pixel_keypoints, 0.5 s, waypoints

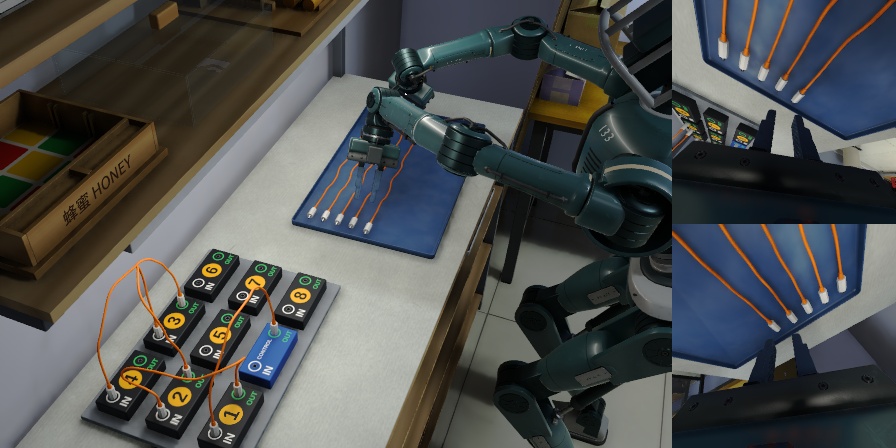R 207 -312 1857, 18 31 93, -76 -55 33, 24. L 65 -65 1570, -19 96 20, 98 19 3, 24. Base. Camera 1882, 0 -76 -65

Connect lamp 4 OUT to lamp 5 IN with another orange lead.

R577313517593329518577325517 L546401523541480494522474503 B500500500
